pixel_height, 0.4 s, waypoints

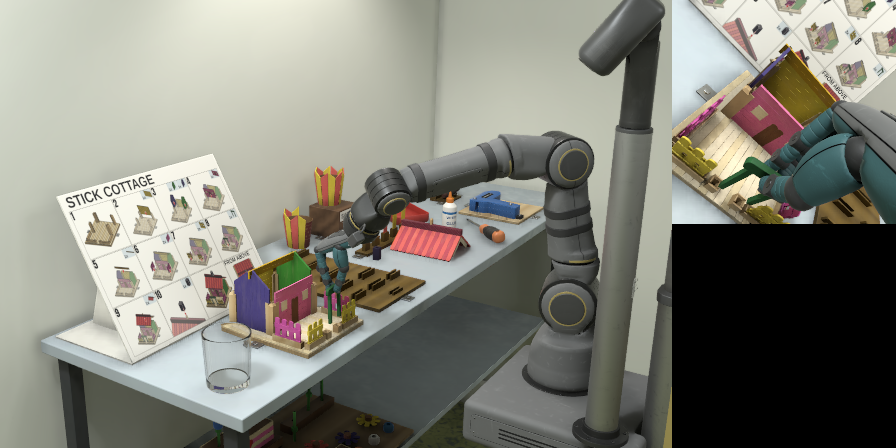R -6 555 1391, 0 100 1, -80 0 60, 3, tips 13 28 104, 17 42 105, 3 45 105. Base. Camera 653, 0 30 95, 100 0 0

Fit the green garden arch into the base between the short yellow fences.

R331286095499503501498t501505499i500499499m500499500 B500500500
